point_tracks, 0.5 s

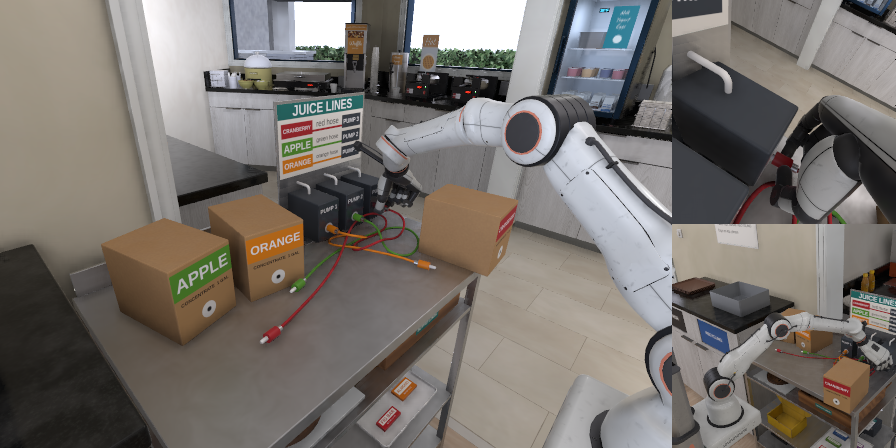R 149 -40 1181, -25 81 53, 59 -30 75, 3, tips 22 50 153, 25 83 157, 9 64 89, -14 61 79, -31 59 72. Base. Camera 504, 2 -90 -44
0: (394.9, 177.2, 1.118)
1: (380.3, 211.4, 1.173)
2: (383.8, 209.4, 1.189)
3: (0.022, 0.050, 0.153)
4: (0.025, 0.083, 0.157)
5: (0.009, 0.064, 0.089)
6: (-0.014, 0.061, 0.079)
7: (-0.031, 0.059, 0.072)
base: (0.000, 0.000, 0.000)

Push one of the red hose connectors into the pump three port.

0: (389.5, 176.7, 1.118)
1: (377.2, 210.7, 1.178)
2: (380.3, 208.5, 1.193)
3: (0.028, 0.071, 0.143)
4: (0.030, 0.060, 0.143)
5: (0.009, 0.064, 0.088)
6: (-0.014, 0.062, 0.078)
